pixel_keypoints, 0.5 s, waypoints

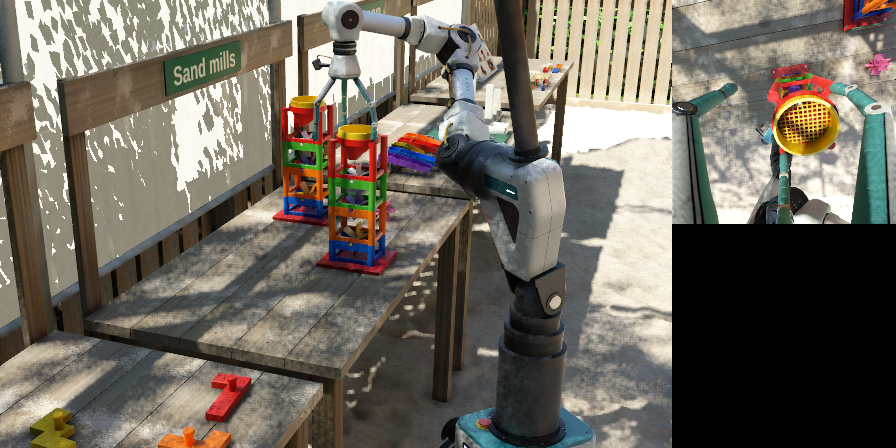R 21 -234 2224, 0 94 34, 87 -17 47, 154, tips 0 -83 199, 72 41 200, -72 42 199. Base. Camera 903, 0 -94 -34

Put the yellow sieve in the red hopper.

R517257482488334482547323483t500500500i501501500m500499501 B500500500
